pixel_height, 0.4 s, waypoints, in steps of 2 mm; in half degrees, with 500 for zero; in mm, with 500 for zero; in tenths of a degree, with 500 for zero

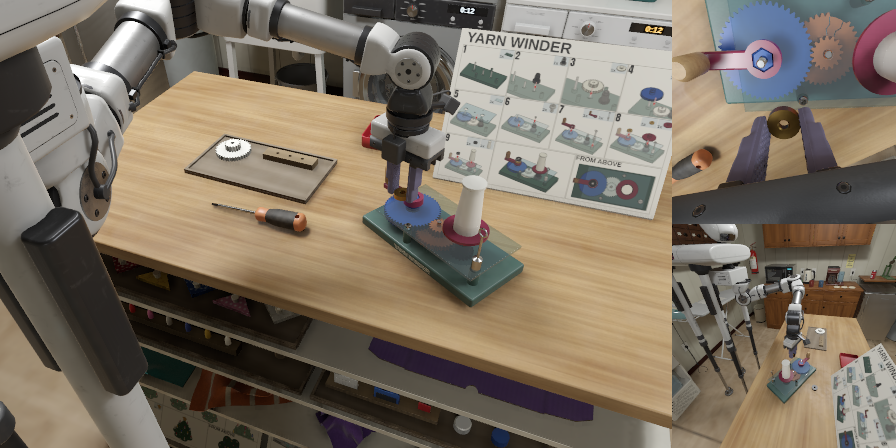R 105 530 717, 0 100 0, 74 0 -67, 27. Base. Camera 1470, -1 64 77, 100 1 0

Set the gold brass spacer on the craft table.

R378238445499500500490 B500500500
